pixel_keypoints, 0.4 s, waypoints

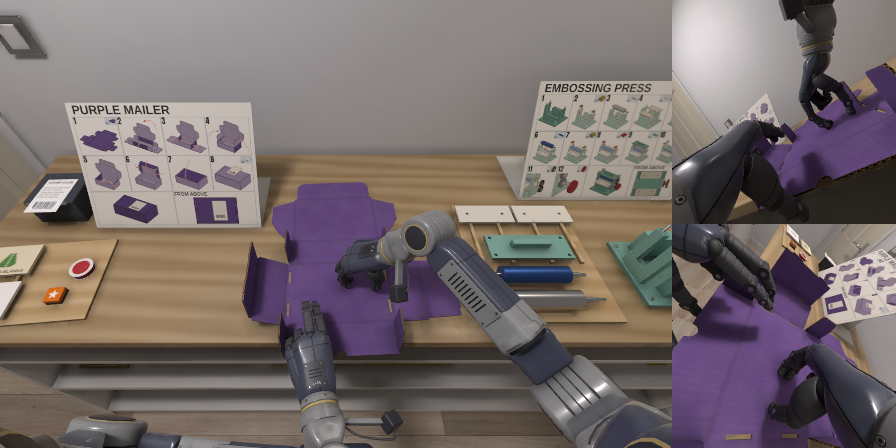R 56 131 724, 8 61 79, -95 -18 24, 40, tips 15 19 125, 24 74 125, 6 74 125, -10 40 66, -22 39 60. L -40 216 641, -15 -6 99, 16 98 8, 96, tips 15 12 123, 23 -105 124, 6 -107 125, -10 -40 66, -21 -39 60. Base. Head 0 50. Camera 658, 0 -64 -76

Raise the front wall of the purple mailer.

R521551518540598512509589517t500500500i502517502m500500500r500500500l500499500 L485698516484699513474614514t500500500i500500500m500500500r500500499l500500499 B500500500
